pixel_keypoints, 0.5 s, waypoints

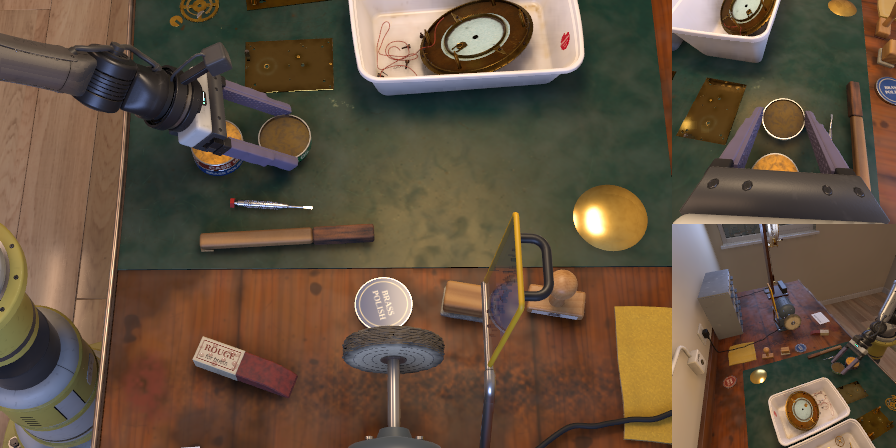R -63 -104 1281, 74 19 64, 13 90 -42, 60. Camera 1146, -5 -42 -91

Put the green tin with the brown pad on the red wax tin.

R318293462404297463411376466
